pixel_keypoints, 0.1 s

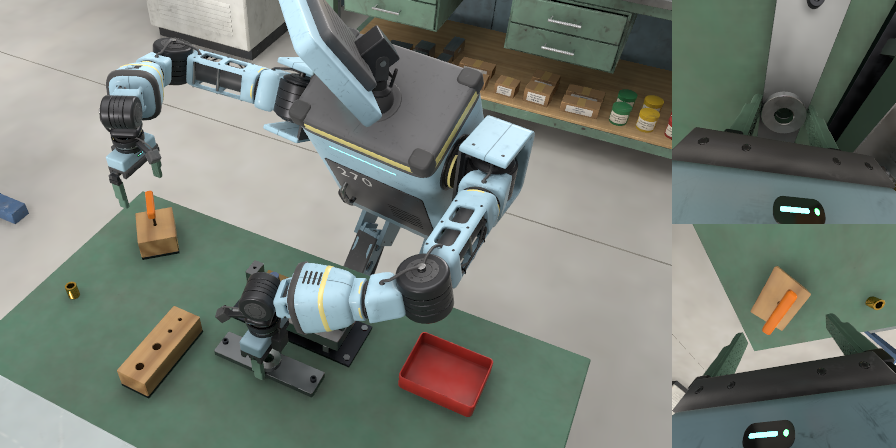R -450 -85 1587, 0 72 69, -46 62 -64, 110. L -142 287 1437, 0 72 69, 45 -62 65, 58. Base. Camera 1212, 0 -73 -69

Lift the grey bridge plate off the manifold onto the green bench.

R295381500323419500287468500 L428650502440686499423721504
